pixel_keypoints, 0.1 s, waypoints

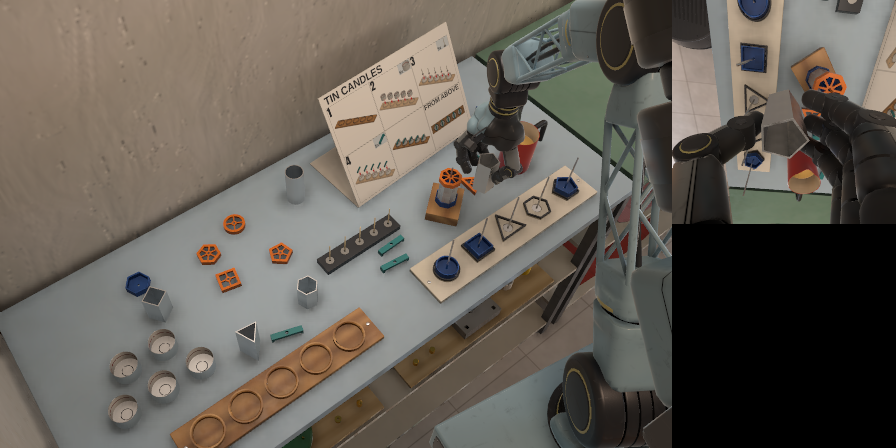R 333 -127 1491, 0 59 81, -64 -62 45, 42, tips 0 -33 176, 30 28 178, 0 33 178, -30 28 178. Base. Camera 1349, 0 -58 -81

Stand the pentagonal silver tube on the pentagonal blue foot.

R683336503679403505663384500t500504499i500500500m500495499r500500500
